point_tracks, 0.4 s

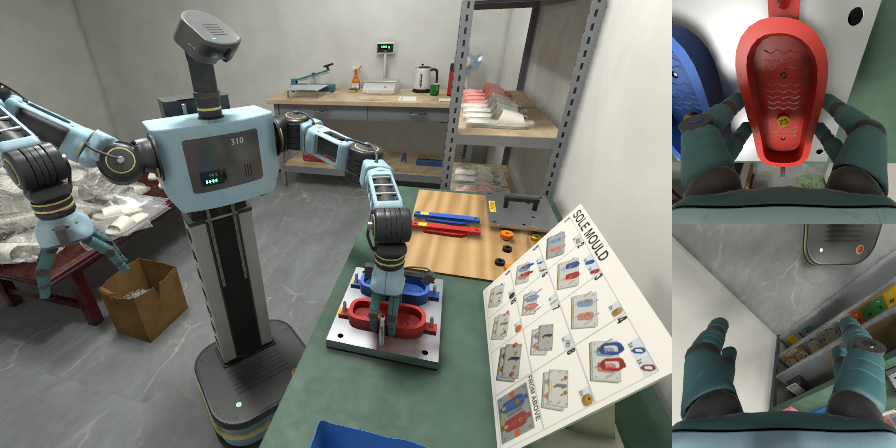R -488 98 701, 3 88 48, 83 -29 47, 112, tips 19 -66 131, 19 66 131, -19 66 131, -19 -66 131. L 110 195 784, 2 88 48, -29 47 -84, 75, tips 19 44 130, 19 -47 131, -19 -44 131, -19 42 131. Base. Camera 603, -3 -88 -48
0: (59.6, 218.8, 0.643)
1: (43.0, 285.7, 0.670)
2: (121.9, 261.8, 0.732)
3: (0.019, -0.066, 0.131)
4: (0.019, 0.066, 0.131)
5: (-0.019, 0.066, 0.131)
6: (-0.019, -0.066, 0.131)
10: (387.9, 267.8, 0.726)
11: (381.5, 328.4, 0.744)
12: (388.9, 298.8, 0.823)
13: (0.019, 0.044, 0.130)
14: (0.019, -0.047, 0.131)
15: (-0.019, -0.044, 0.131)
16: (-0.019, 0.042, 0.131)
base: (0.000, 0.000, 0.000)

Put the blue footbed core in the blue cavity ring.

0: (59.8, 218.6, 0.643)
1: (43.1, 285.5, 0.670)
2: (121.9, 261.7, 0.732)
10: (388.4, 259.8, 0.716)
11: (381.3, 323.6, 0.729)
12: (389.7, 290.4, 0.819)
13: (0.019, 0.052, 0.131)
14: (0.019, -0.051, 0.131)
15: (-0.019, -0.052, 0.131)
16: (-0.019, 0.051, 0.131)
